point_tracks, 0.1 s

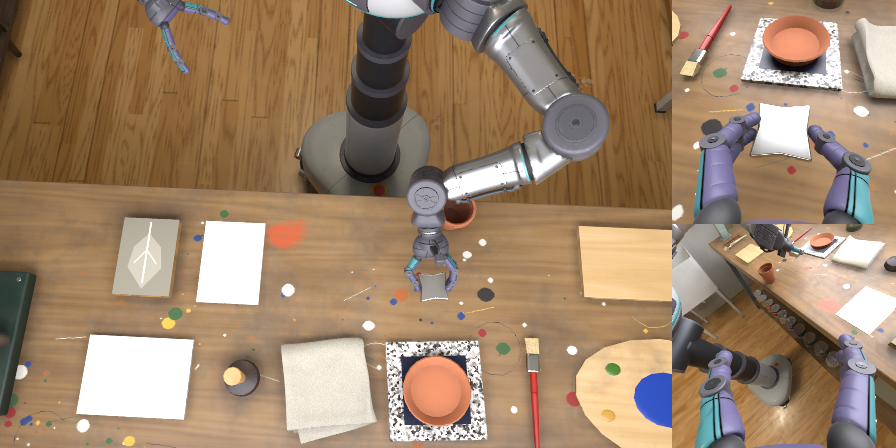R -205 -279 863, 69 58 44, -62 78 -5, 83, tips 0 -50 96, 8 49 97, -8 49 97. L 161 101 928, 12 89 44, -99 11 5, 40, tips 0 25 96, 8 -24 97, -8 -27 97. Camera 1843, -1 -29 -96
0: (136.9, -16.9, 0.811)
1: (223.5, 17.1, 0.865)
2: (181.1, 68.1, 0.861)
3: (0.000, -0.050, 0.096)
4: (0.008, 0.049, 0.097)
5: (-0.008, 0.049, 0.097)
10: (428.2, 219.4, 0.875)
11: (413.6, 285.7, 0.930)
12: (449.6, 282.1, 0.926)
13: (0.000, 0.025, 0.096)
14: (0.008, -0.024, 0.097)
15: (-0.008, -0.027, 0.097)

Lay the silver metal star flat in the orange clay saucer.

0: (136.8, -16.7, 0.811)
1: (223.4, 17.3, 0.866)
2: (181.0, 68.3, 0.861)
10: (433.7, 249.1, 0.861)
11: (420.5, 314.2, 0.914)
12: (447.9, 313.0, 0.911)
13: (0.000, 0.010, 0.093)
14: (0.008, -0.013, 0.095)
15: (-0.008, -0.012, 0.095)
